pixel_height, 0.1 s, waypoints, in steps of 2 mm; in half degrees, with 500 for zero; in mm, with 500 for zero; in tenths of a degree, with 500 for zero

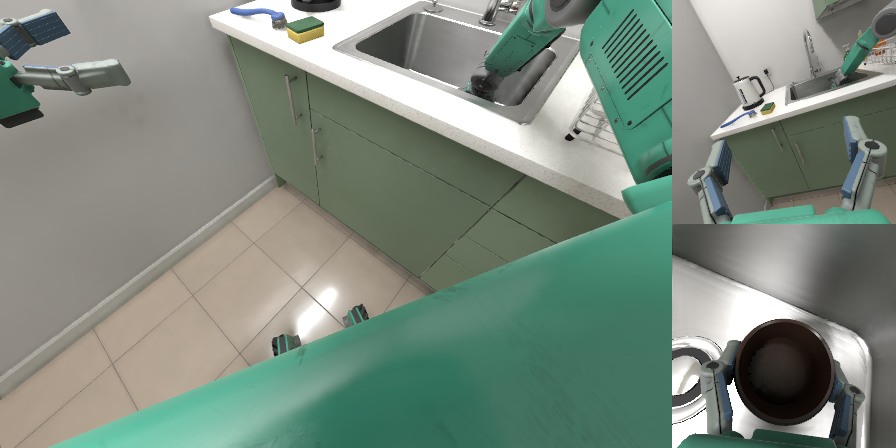R 460 438 744, 33 73 60, 88 0 -48, 92. L -297 123 327, 61 7 79, 78 13 -62, 116. Base. Camera 1199, 0 86 51, 100 0 0

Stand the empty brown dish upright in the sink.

R471101381500500500523 L092044538500500500500 B500501500
